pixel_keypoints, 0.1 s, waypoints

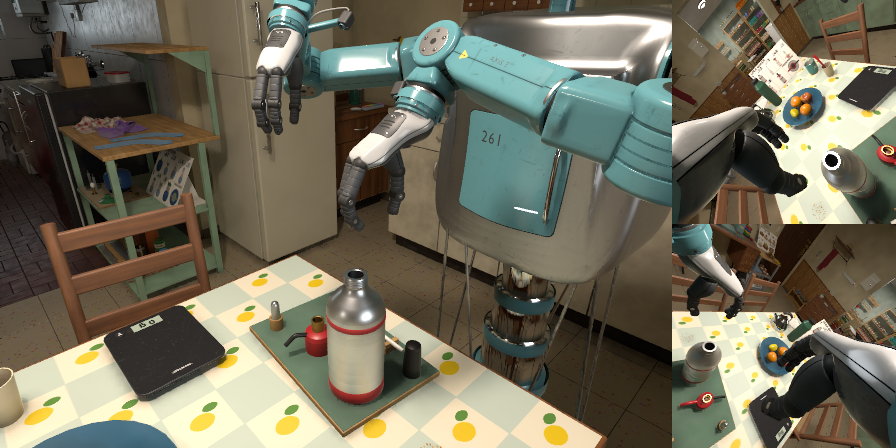R -84 -166 709, 2 91 42, -38 40 -84, 54, tips 15 12 124, 24 80 126, 6 83 125. L 53 -17 608, 2 91 42, 81 -26 53, 55, tips 15 -12 124, 21 -82 126, 4 -83 125. Base. Camera 594, -2 -91 -42

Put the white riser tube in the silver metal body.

R452212474464330476449344476t500503500i500497500m500496500 L548363596559474579532488601t500489500i500512500m500512500 B500500500
